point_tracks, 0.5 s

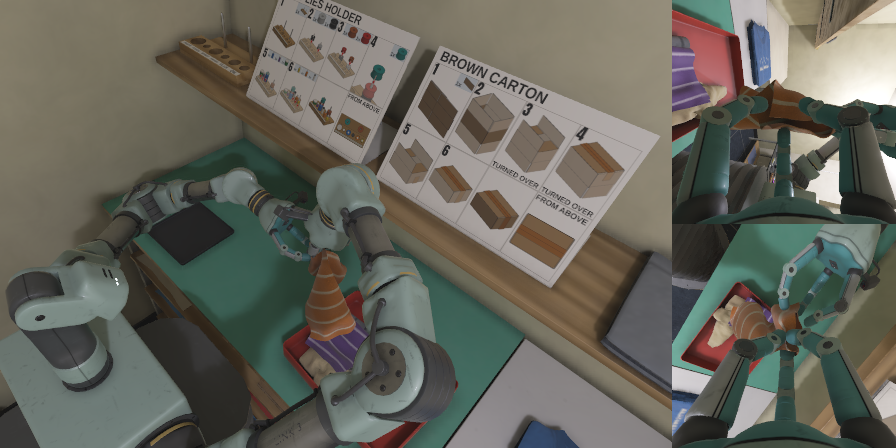R -30 41 864, -20 38 90, 59 -69 42, 1, tips 0 -5 148, 7 6 146, -7 9 148. L -48 52 964, 76 61 -25, 50 -78 -39, 42, tips 0 28 147, 25 -15 147, -26 -15 147. Base. Camera 1043, 6 -70 -71
0: (331.7, 220.5, 0.755)
1: (316.6, 247.5, 0.859)
2: (323.1, 239.9, 0.868)
3: (0.000, -0.005, 0.148)
4: (0.007, 0.006, 0.146)
5: (-0.007, 0.009, 0.148)
10: (274.8, 214.0, 0.993)
11: (320.4, 235.7, 0.952)
12: (307.1, 256.8, 0.976)
13: (0.000, 0.028, 0.147)
14: (0.025, -0.015, 0.147)
15: (-0.026, -0.015, 0.147)
base: (0.000, 0.000, 0.000)

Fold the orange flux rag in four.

0: (331.6, 220.4, 0.755)
1: (310.7, 254.3, 0.851)
2: (328.6, 233.3, 0.876)
3: (0.000, 0.025, 0.126)
4: (-0.024, -0.014, 0.118)
5: (0.026, -0.015, 0.117)
10: (274.8, 214.0, 0.993)
11: (318.2, 239.2, 0.955)
12: (309.2, 253.5, 0.972)
13: (0.000, 0.018, 0.147)
14: (0.016, -0.009, 0.147)
15: (-0.016, -0.009, 0.147)
